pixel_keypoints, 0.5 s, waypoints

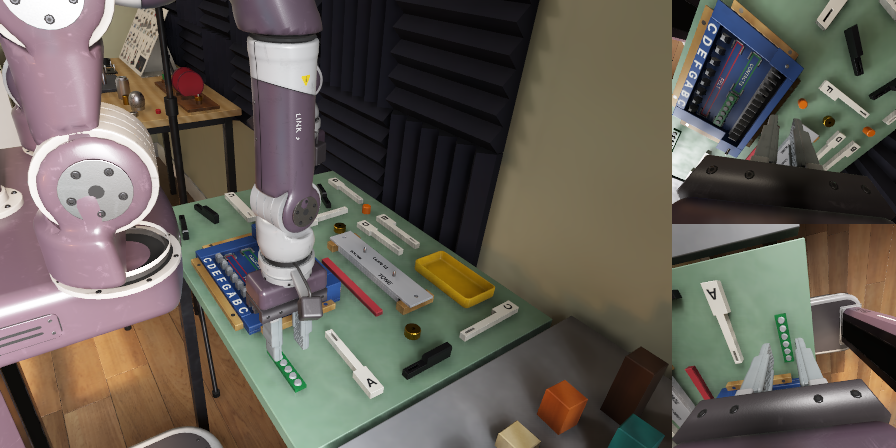R -67 166 671, -4 86 51, -84 25 -49, 32. L -70 -53 909, -6 86 51, 51 -42 75, 19. Base. Camera 541, 5 -86 -50

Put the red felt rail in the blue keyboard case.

R450574503467668502435688502 L517460426521546424504554435 B500500500
